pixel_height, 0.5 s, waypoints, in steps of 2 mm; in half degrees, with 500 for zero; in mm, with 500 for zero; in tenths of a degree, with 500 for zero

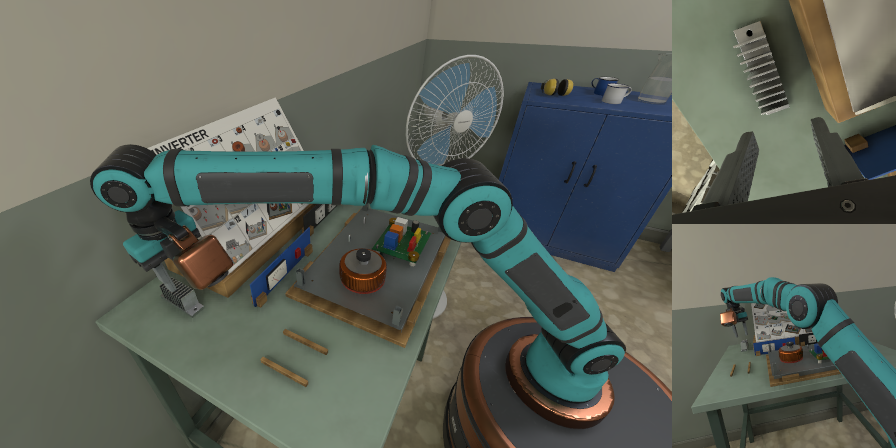R -308 460 478, 6 100 7, 60 -9 79, 48. Base. Camera 1385, -1 58 82, 100 1 0

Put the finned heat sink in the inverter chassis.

R170275450501490500500 B500500500
